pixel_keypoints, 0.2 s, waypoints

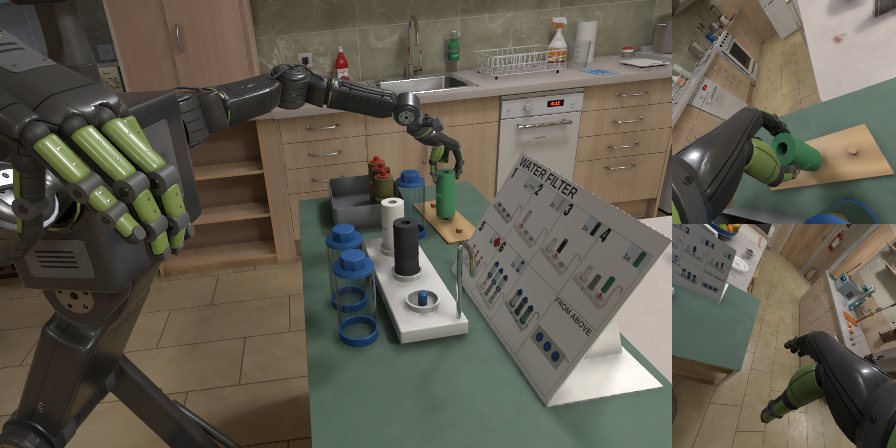R -166 2 343, 8 90 42, 98 1 -21, 96, tips 15 -12 123, 21 106 124, 4 106 125, -13 107 122, -28 104 102. L 294 -129 1308, 10 91 41, -90 26 -35, 44, tips 15 -16 124, 24 -74 126, 7 -75 125, -9 -40 59, -21 -40 54. Base. Camera 595, -9 -90 -42

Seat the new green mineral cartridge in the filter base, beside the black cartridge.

R207235500196502500340504500 L608341488600411490616405487t502471493i498515497m500515496r500499498l500499499 B500500500
